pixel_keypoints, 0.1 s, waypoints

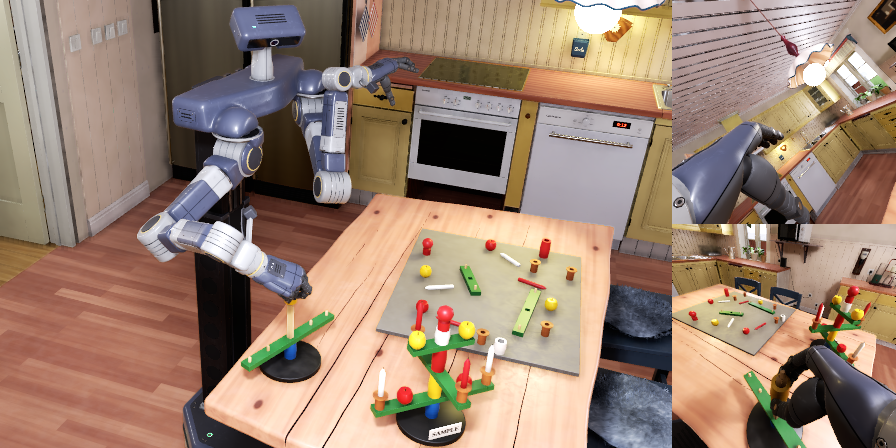R -102 148 1559, 6 54 84, 99 11 -13, 22, tips 16 27 124, 24 64 126, 5 64 125, -10 43 56, -22 42 51. L 199 -410 2065, 60 39 70, -56 83 2, 96, tips 15 12 123, 21 -106 124, 4 -106 125, -13 -107 122, -28 -104 102. Base. Camera 1063, 4 -89 -46

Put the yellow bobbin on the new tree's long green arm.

R448571507448607506460609507t503519495i498489497m501494498r501499501l501500500 L544260500 B500500500
